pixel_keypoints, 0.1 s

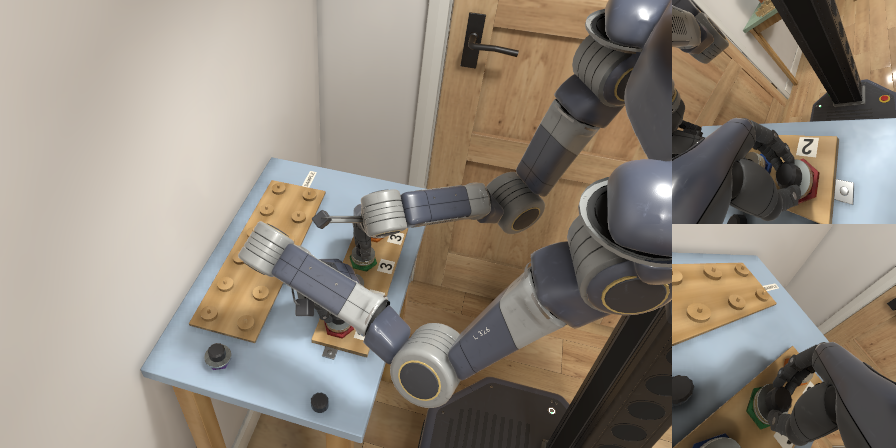R 55 46 1183, -1 70 72, -5 -72 70, 23, tips 14 27 124, 24 65 125, 6 66 125, -10 42 56, -22 42 51. L 5 164 1074, 1 70 72, -94 26 -24, 23, tips 15 -28 124, 24 -66 125, 6 -65 125, -10 -42 56, -22 -42 51. Base. Camera 935, 0 -70 -72

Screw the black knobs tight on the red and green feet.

R529469500527540505526526496t504510498i499494499m500496498r500500500l501500500 L501570500495636502508629498t500491498i500504499m500505499r500501501l500500500 B500500500
